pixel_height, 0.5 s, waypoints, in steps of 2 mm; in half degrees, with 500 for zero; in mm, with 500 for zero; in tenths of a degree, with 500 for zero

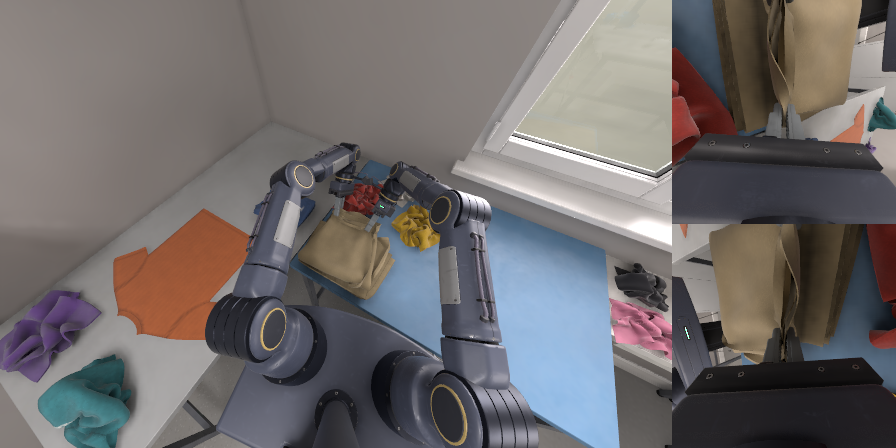R 121 700 453, -46 77 -45, 29 60 74, 7. L 6 700 522, -17 77 -61, -51 -60 -62, 6. Base. Camera 1555, 0 83 56, 100 0 0

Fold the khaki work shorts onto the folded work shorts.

R368227423500499500498 L337213424500500500498 B500500500
